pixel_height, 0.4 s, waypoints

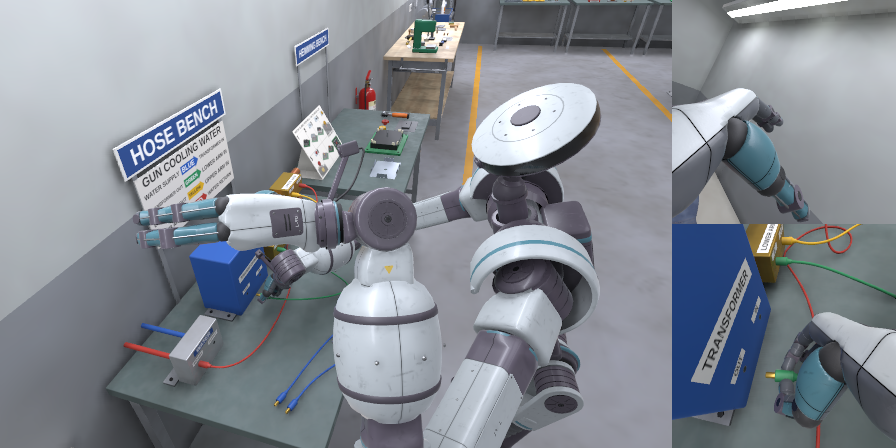R -283 1008 1016, -61 78 -13, 33 40 86, 3, tips 22 40 133, 28 70 135, 9 56 79. L -203 304 461, -87 29 39, 48 41 77, 119, tips 21 14 152, 30 -130 154, 6 -130 154. Base. Camera 1058, -2 57 82, 100 4 0

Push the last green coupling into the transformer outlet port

R262298046500501501497t505517492i502484491m500501499 L194218754500500500500 B500500500
